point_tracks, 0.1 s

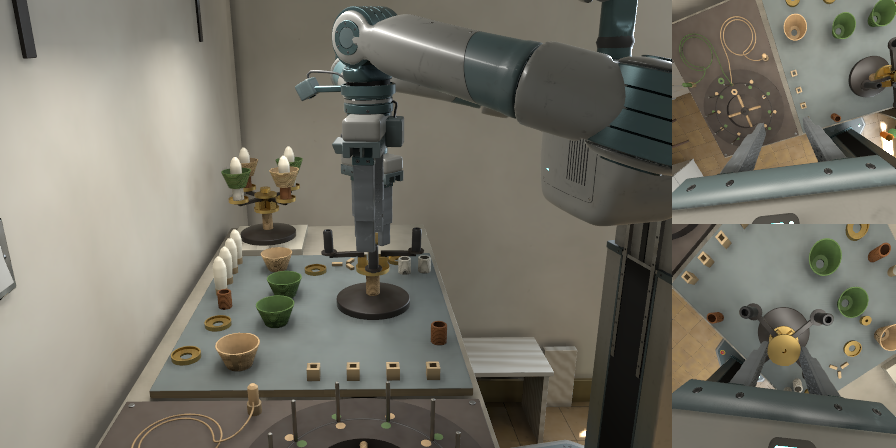R 72 21 1183, 3 95 32, -63 -22 74, 58. L 47 12 818, 3 95 32, 20 -32 93, 70. Base. Camera 564, -3 -95 -31
0: (370.2, 175.3, 1.145)
1: (384.7, 238.4, 1.155)
2: (358.2, 229.2, 1.212)
10: (368.1, 145.6, 0.780)
11: (373.9, 221.2, 0.860)
12: (364.2, 242.8, 0.776)
base: (0.000, 0.000, 0.000)

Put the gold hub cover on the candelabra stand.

0: (370.3, 176.7, 1.146)
1: (383.0, 239.2, 1.159)
2: (359.9, 231.1, 1.209)
10: (368.0, 145.5, 0.780)
11: (373.8, 221.2, 0.860)
12: (364.2, 242.7, 0.776)
